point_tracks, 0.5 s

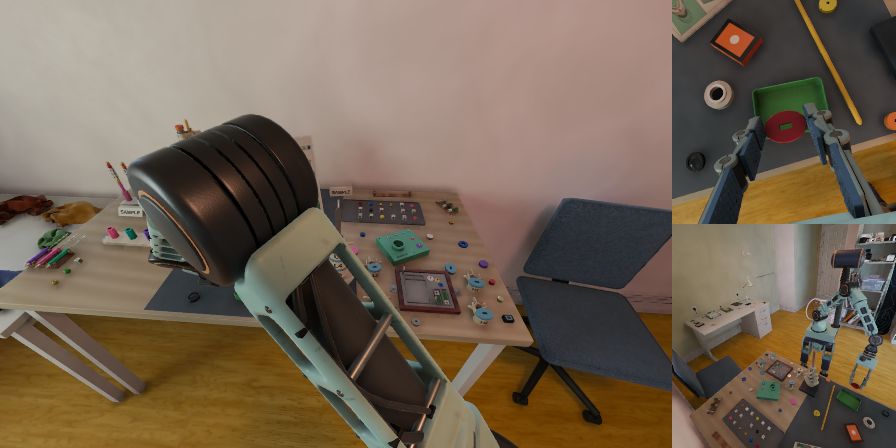R -258 136 722, 9 34 94, 99 8 -12, 46. Base. Camera 702, 0 -78 -63
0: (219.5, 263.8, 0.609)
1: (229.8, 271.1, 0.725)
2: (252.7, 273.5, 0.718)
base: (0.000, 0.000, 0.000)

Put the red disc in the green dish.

0: (238.5, 272.7, 0.694)
1: (246.2, 277.9, 0.810)
2: (264.4, 280.0, 0.803)
